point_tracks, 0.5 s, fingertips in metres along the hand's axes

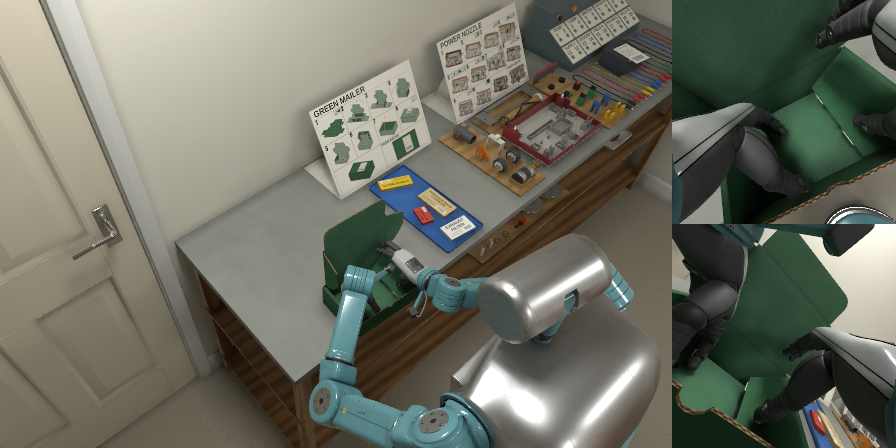R 148 116 1535, -31 16 94, -48 -88 -1, 90, tips 16 -5 125, 21 101 126, 4 100 125. L 82 217 1521, 43 64 63, 61 31 -73, 71, tips 15 -3 124, 21 -91 125, 4 -87 125. Base. Camera 1336, 0 -64 -76
0: (408.8, 261.5, 1.423)
1: (399.3, 283.6, 1.536)
2: (379.9, 247.8, 1.535)
3 thumb: (0.016, -0.005, 0.125)
4 index: (0.021, 0.101, 0.126)
5 middle: (0.004, 0.100, 0.125)
10: (347.1, 277.8, 1.445)
11: (377.0, 310.9, 1.488)
12: (354.8, 296.9, 1.555)
13 thumb: (0.015, -0.003, 0.124)
14 index: (0.021, -0.091, 0.125)
15 middle: (0.004, -0.087, 0.125)
base: (0.000, 0.000, 0.000)

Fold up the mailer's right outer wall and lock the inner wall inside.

0: (405.1, 272.8, 1.455)
1: (398.5, 285.6, 1.580)
2: (386.4, 246.8, 1.566)
3 thumb: (0.015, -0.009, 0.124)
4 index: (0.021, 0.103, 0.126)
5 middle: (0.004, 0.102, 0.125)
10: (346.3, 281.0, 1.458)
11: (378.9, 314.9, 1.491)
12: (353.6, 299.7, 1.570)
13 thumb: (0.015, -0.002, 0.124)
15 middle: (0.003, -0.117, 0.123)
